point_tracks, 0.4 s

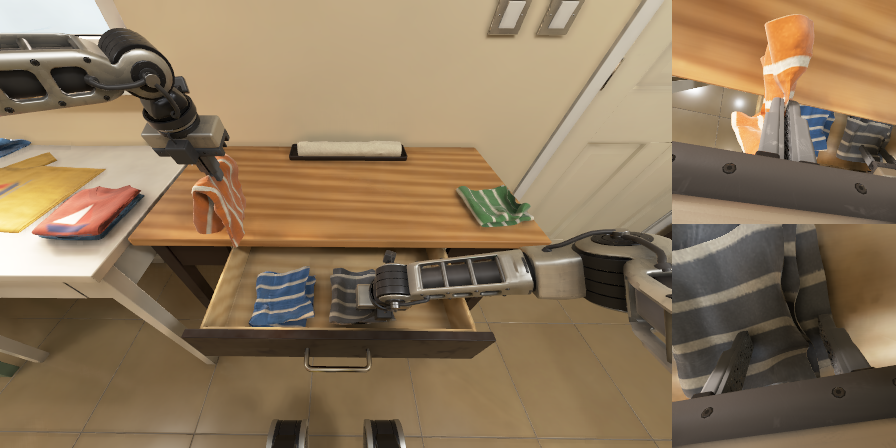R 98 210 604, -2 50 87, 100 2 2, 64. L -245 -101 479, 0 46 89, 100 0 0, 3. Base. Head 0 46. Camera 1258, 0 -70 -72
0: (382.7, 294.1, 0.500)
1: (356.9, 305.0, 0.604)
2: (389.8, 305.4, 0.605)
10: (179.0, 123.7, 0.373)
11: (219.5, 172.9, 0.479)
12: (208.2, 173.0, 0.479)
base: (0.000, 0.000, 0.000)
head: (0.000, 0.799)

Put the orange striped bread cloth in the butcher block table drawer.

0: (382.8, 294.7, 0.502)
1: (358.0, 305.5, 0.605)
2: (389.3, 305.8, 0.607)
10: (179.3, 123.6, 0.373)
11: (219.5, 172.9, 0.479)
12: (208.3, 172.9, 0.479)
